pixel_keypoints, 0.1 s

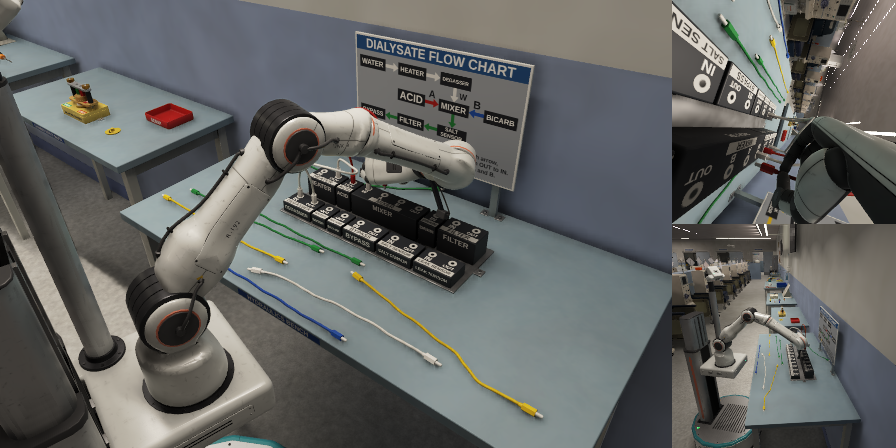R 124 -141 1399, 3 -16 99, -100 2 4, 0, tips 25 55 155, 27 74 157, 9 64 89, -14 61 79, -31 60 72. Base. Camera 836, -5 -82 -57

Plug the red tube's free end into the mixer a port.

R549428502551421502543421502t502519490i504483489m500499500r500500500l501500500 B500500500
